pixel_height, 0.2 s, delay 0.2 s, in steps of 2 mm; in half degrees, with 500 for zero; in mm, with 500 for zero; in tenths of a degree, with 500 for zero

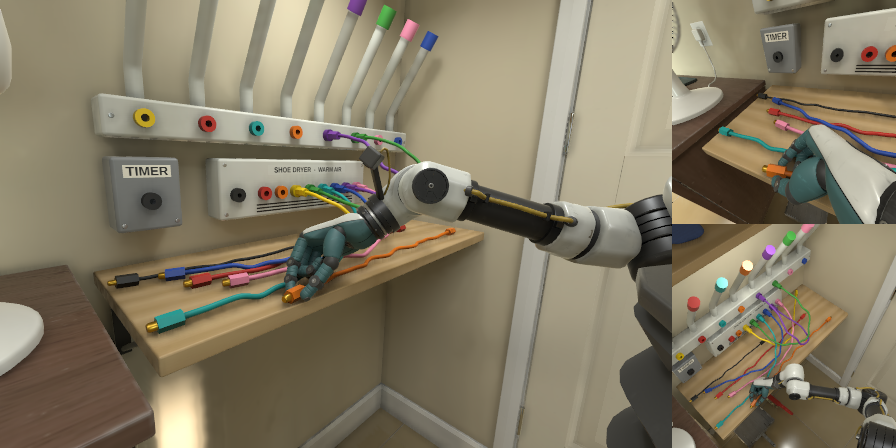R -47 185 431, -39 74 -55, -79 4 61, 5, tips 15 32 125, 16 61 126, 6 43 70, -10 40 62, -21 39 56. Base. Camera 979, 1 20 98, 100 -3 0

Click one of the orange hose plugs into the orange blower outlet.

R300289396500500499495t502515495i502485495m500500496r500500496l500501497 B500500500
